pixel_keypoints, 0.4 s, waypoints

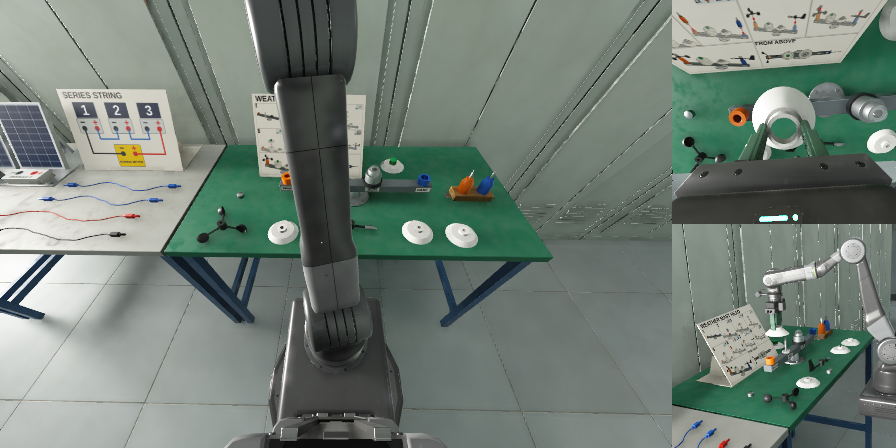R -57 -253 712, -1 64 77, 100 1 0, 46. Base. Head 0 50. Camera 588, 0 -64 -77

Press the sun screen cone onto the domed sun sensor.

R533321471519381475537381474 B500500500
